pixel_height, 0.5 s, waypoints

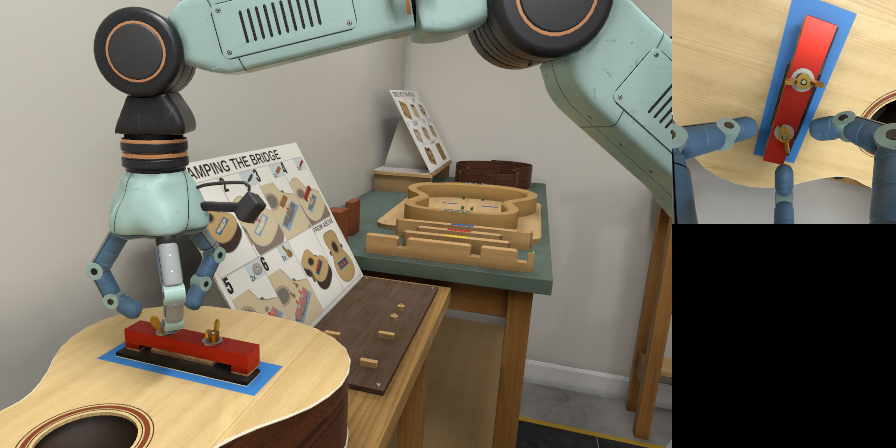R -167 222 495, 0 100 0, -57 0 -82, 50, tips 0 -34 137, 29 16 135, -28 16 135. Base. Camera 354, 0 24 97, 100 -2 0

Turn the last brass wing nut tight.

R165325122500420500483t500506497i492495497m507496497 B500500500
